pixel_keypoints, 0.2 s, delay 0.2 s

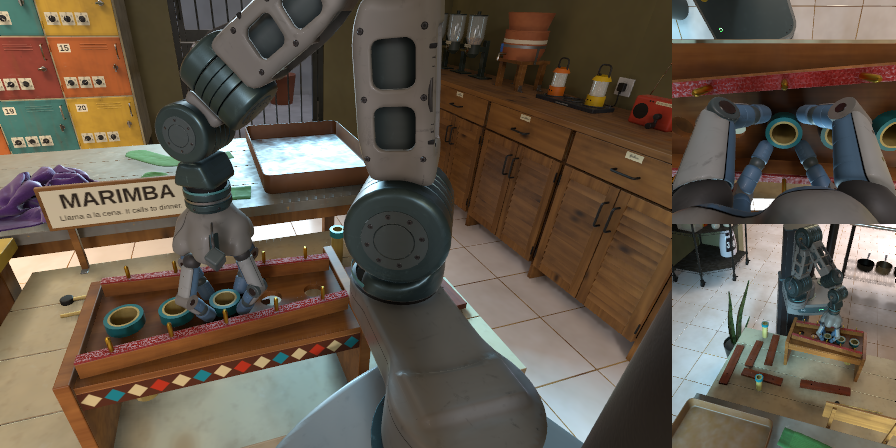R -170 112 593, -2 87 49, -89 -24 39, 50, tips 0 -35 157, 34 0 157, 0 34 157, -34 0 157. Base. Camera 1302, 2 -87 -49

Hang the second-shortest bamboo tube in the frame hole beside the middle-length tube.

R377497490408612488368588493t500497501i504500500m500504500r496500501 B500500500
